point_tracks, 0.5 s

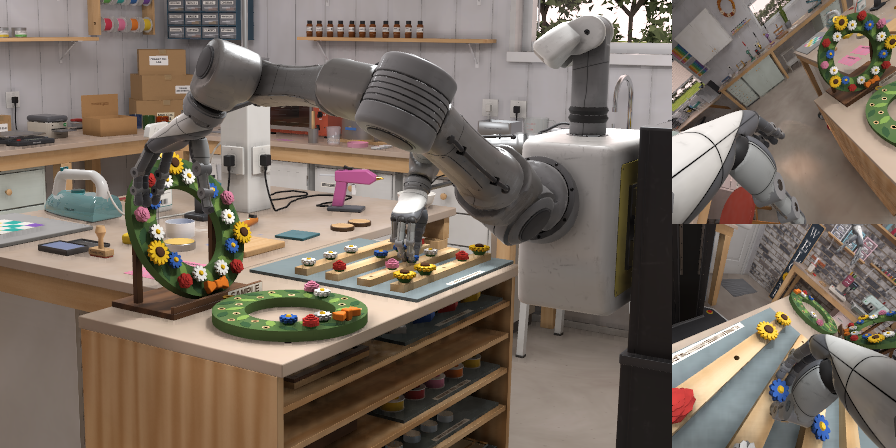R 175 69 2408, -1 98 18, -46 16 -87, 33, tips 14 25 135, 26 75 136, 7 74 136, -11 44 71. L -241 -36 1617, 0 98 19, 84 11 -53, 104, tips 9 10 133, 25 -112 135, 6 -113 135, -11 -113 131. Base. Camera 1421, 1 -98 -19
0: (411.8, 201.4, 2.386)
1: (415.3, 250.6, 2.431)
2: (406.3, 254.8, 2.385)
3: (0.014, 0.025, 0.135)
4: (0.026, 0.075, 0.136)
5: (0.007, 0.074, 0.136)
6: (-0.011, 0.044, 0.071)
10: (177.8, 122.5, 1.595)
11: (210.5, 203.8, 1.584)
12: (149.9, 196.3, 1.650)
13: (0.009, 0.010, 0.133)
14: (0.025, -0.112, 0.135)
15: (0.006, -0.113, 0.135)
16: (-0.011, -0.113, 0.131)
base: (0.000, 0.000, 0.000)

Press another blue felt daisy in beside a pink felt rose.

0: (411.9, 202.0, 2.386)
1: (413.4, 252.1, 2.421)
2: (408.3, 254.5, 2.395)
3: (0.016, 0.043, 0.130)
4: (0.025, 0.065, 0.134)
5: (0.006, 0.063, 0.133)
6: (-0.011, 0.044, 0.070)
